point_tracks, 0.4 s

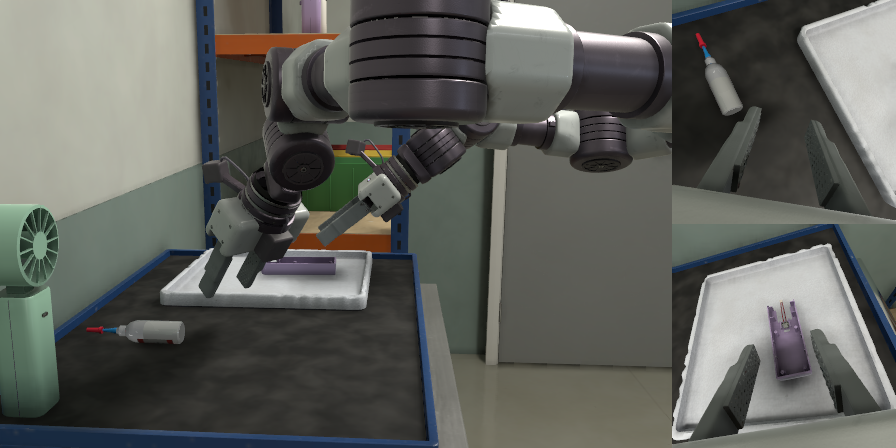R -21 18 1116, -78 61 14, 3 -19 98, 56. L -139 77 872, -43 70 56, 69 -14 71, 48. Camera 308, 0 -98 -20
0: (381.0, 188.2, 1.099)
1: (320.8, 239.3, 1.079)
2: (323.0, 229.6, 1.153)
10: (260.0, 216.7, 0.804)
11: (245.6, 279.2, 0.896)
12: (202.0, 290.2, 0.848)

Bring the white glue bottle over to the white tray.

0: (381.0, 188.4, 1.099)
1: (320.7, 239.3, 1.079)
2: (322.9, 229.7, 1.153)
10: (240.7, 224.9, 0.806)
11: (207.2, 286.4, 0.887)
12: (173.7, 301.8, 0.827)
